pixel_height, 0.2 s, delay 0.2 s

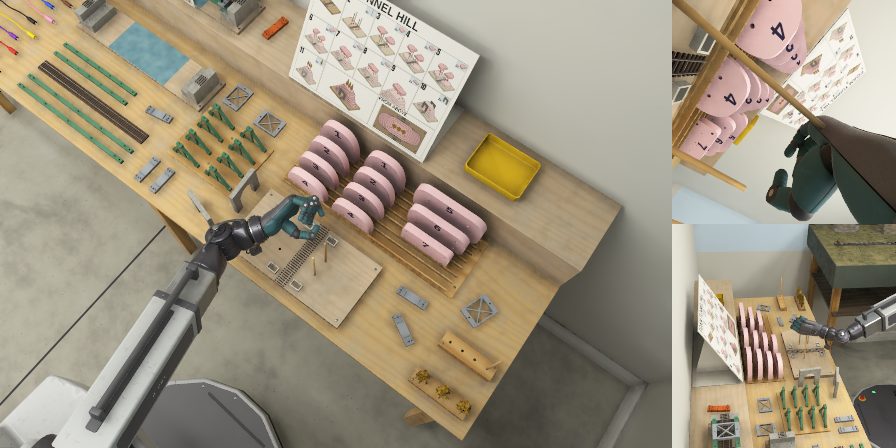R -25 1219 472, 95 -5 -30, 30 -11 95, 6, tips 18 30 104, 18 65 105, 6 36 87, -9 31 79, -18 32 70. Base. Camera 1386, 0 93 36, 100 0 0

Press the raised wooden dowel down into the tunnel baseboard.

R323224150500500499501t500500500i500500500m500499500r500500499l500500501 B500500500
